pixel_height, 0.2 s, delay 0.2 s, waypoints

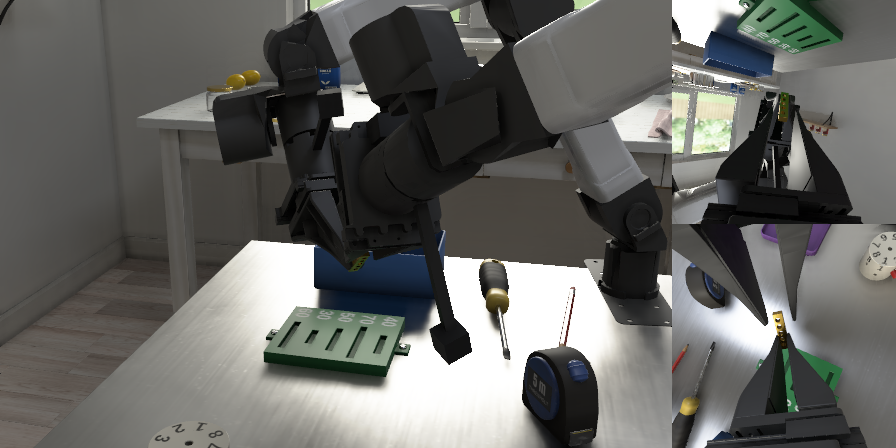R 15 255 670, 22 75 -62, -94 0 -33, 8. L 24 241 641, -28 48 83, -95 -3 -31, 24. Camera 375, 0 32 95, 100 0 0

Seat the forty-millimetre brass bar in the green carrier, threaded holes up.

R352256120500500500492 L363252135500500500476
